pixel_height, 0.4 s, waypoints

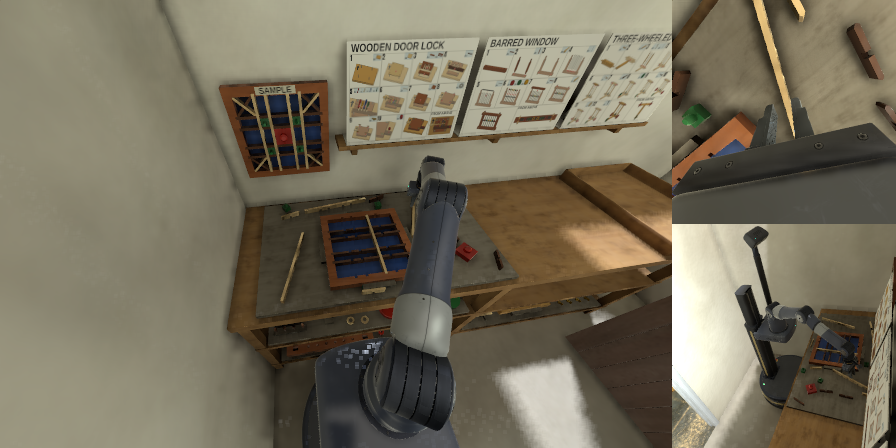R 354 681 730, 3 99 16, 97 1 -23, 22. Base. Head -8 48. Camera 769, 0 74 67, 100 0 0

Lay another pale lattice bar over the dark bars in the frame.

R413210042500501499500 B500500500
